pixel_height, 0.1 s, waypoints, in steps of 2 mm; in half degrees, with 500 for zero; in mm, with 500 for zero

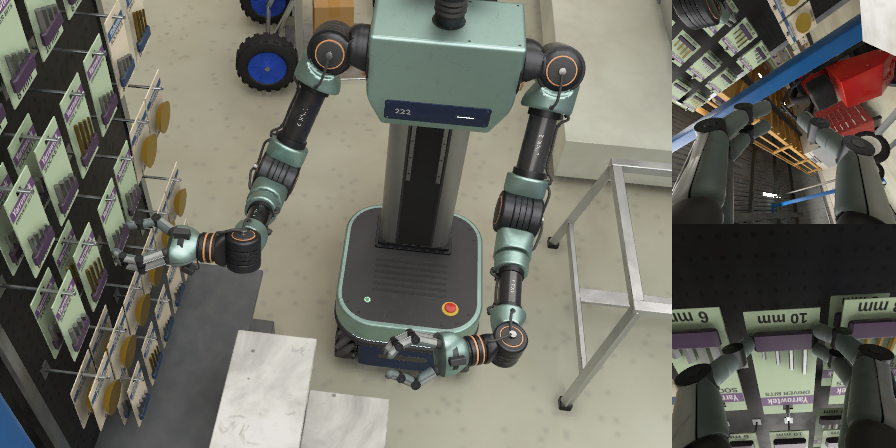R -394 1177 966, -99 1 11, -11 0 -99, 62, tips 0 -40 145, 12 39 146, -12 39 147. L 130 1283 757, -97 -7 -22, 7 82 -57, 28, tips 0 23 145, 12 -22 147, -12 -22 147. Camera 1741, 1 76 65, 100 -2 0

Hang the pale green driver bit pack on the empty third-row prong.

R124241280500500499486t500511499i500491499m500491499 L392362229499500499499t500500500i500500500m500501500
